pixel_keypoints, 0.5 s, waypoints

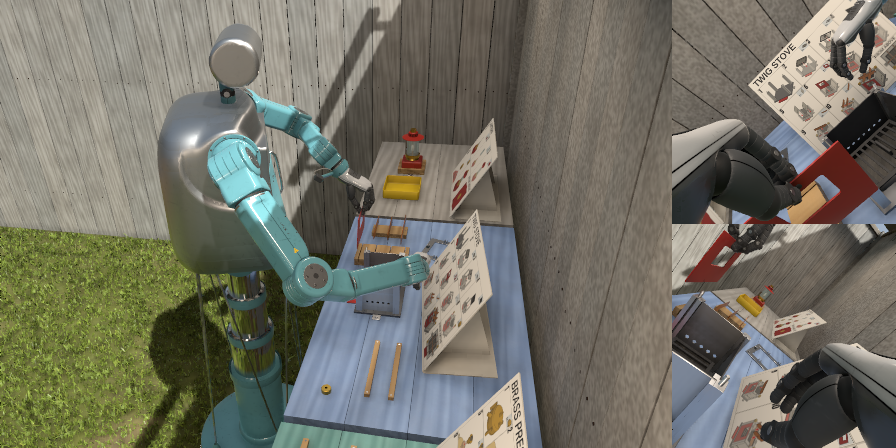R 234 160 1583, 15 65 74, 34 -74 58, 20, tips 15 29 125, 23 65 126, 6 64 126. L 81 -44 1768, 12 87 48, -97 0 24, 0, tips 15 -41 124, 24 -51 126, 6 -52 125. Base. Camera 1073, -3 -87 -50

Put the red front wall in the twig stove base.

R580544500579594499583573502t500499500i500500500 L522430417521486421531487419t506463477i494523488m498518488 B500500500
